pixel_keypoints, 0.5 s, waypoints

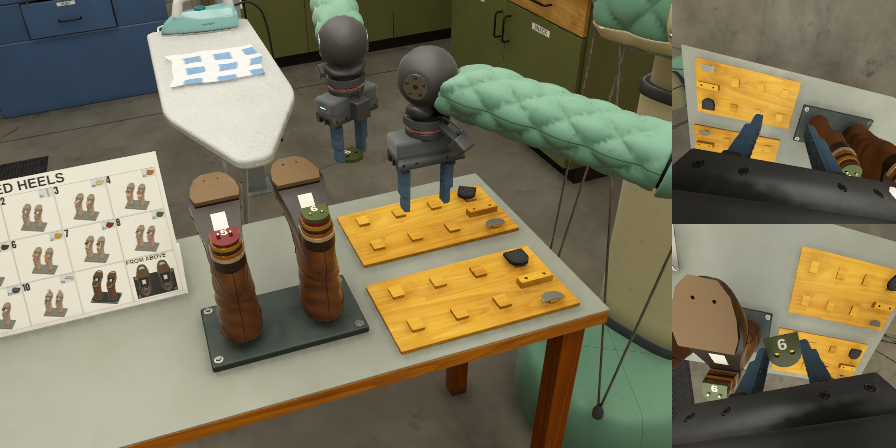R 27 -139 1243, 7 82 57, 74 -42 51, 44. L 144 -41 1072, 6 82 56, -95 21 -21, 58. Base. Camera 886, -7 -82 -57

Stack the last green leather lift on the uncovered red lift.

R453298424447401432474387424 L655368556629469553670455552 B500500500
